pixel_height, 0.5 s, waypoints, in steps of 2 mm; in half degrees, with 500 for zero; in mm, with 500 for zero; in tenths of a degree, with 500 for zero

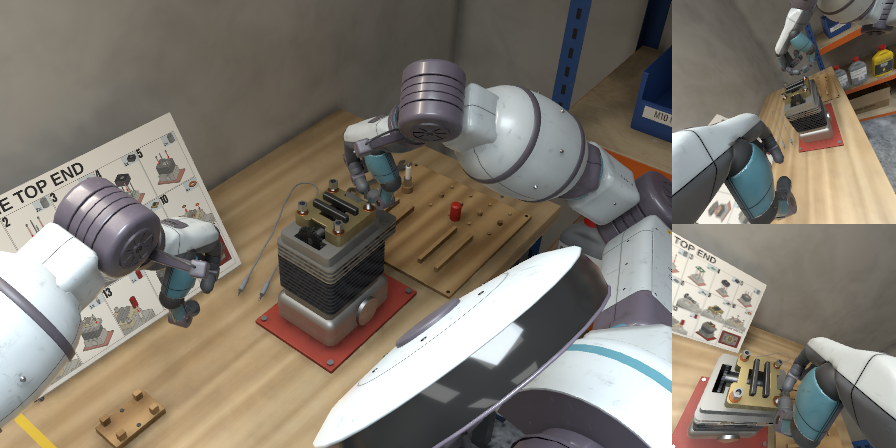R 43 725 924, 1 100 0, -46 0 89, 1, tips 24 41 133, 27 71 135, 8 55 81. L -194 739 717, -1 100 0, -27 0 -96, 12, tips 24 -35 134, 26 -81 136, 9 -54 93. Base. Camera 1786, -1 65 76, 100 1 0

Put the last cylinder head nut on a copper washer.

R369197528500500500499t501503499i500497499m500500500 L197300523t500501500i500500500m500500500 B500500500
